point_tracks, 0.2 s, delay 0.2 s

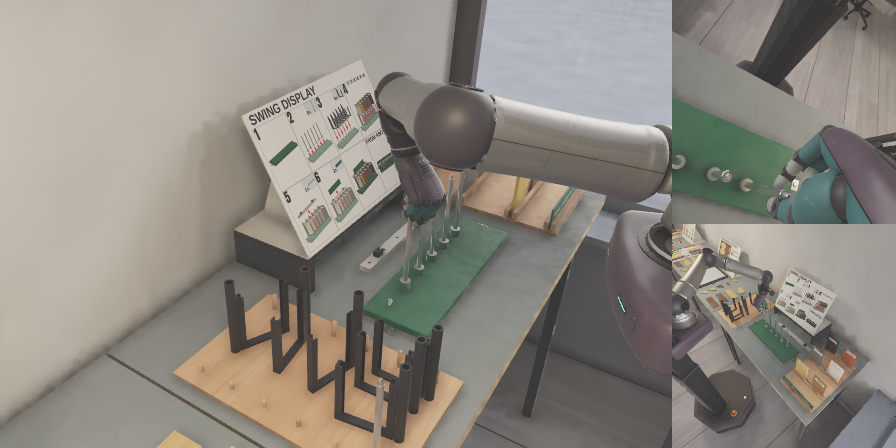R 143 -11 1158, -23 68 69, 66 63 -41, 2, tips 14 33 125, 16 57 125, 7 45 63, -10 43 56, -22 42 51. Base. Camera 773, 1 -85 -53
0: (433.5, 169.1, 1.075)
1: (407.5, 213.3, 1.162)
2: (416.0, 220.9, 1.153)
3: (0.014, 0.033, 0.125)
4: (0.016, 0.057, 0.125)
5: (0.007, 0.045, 0.063)
6: (-0.010, 0.043, 0.056)
7: (-0.022, 0.042, 0.051)
base: (0.000, 0.000, 0.000)

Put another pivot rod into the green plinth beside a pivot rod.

0: (433.3, 169.6, 1.076)
1: (404.7, 211.4, 1.166)
2: (418.3, 223.4, 1.152)
3: (0.015, 0.026, 0.124)
4: (0.016, 0.068, 0.125)
5: (0.007, 0.045, 0.069)
6: (-0.010, 0.042, 0.060)
7: (-0.022, 0.041, 0.055)
